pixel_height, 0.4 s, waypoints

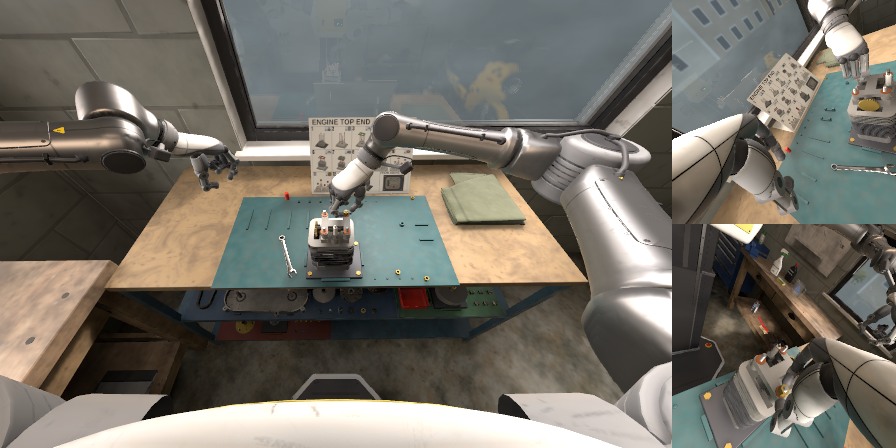R 29 462 424, -3 100 -1, -87 -3 -48, 9, tips 17 32 122, 18 68 123, 7 46 75, -11 44 66. L -287 371 447, 0 100 0, -58 0 -81, 13, tips 16 -30 123, 18 -72 124, 7 -47 80, -11 -44 71. Base. Head 0 50. Camera 669, 0 77 64, 100 0 0

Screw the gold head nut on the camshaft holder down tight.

R344212208499478500499t500500500i500500500m499501504r500500505 L222182297500500500499t500500500i500500500m500500500r500500500 B500500500
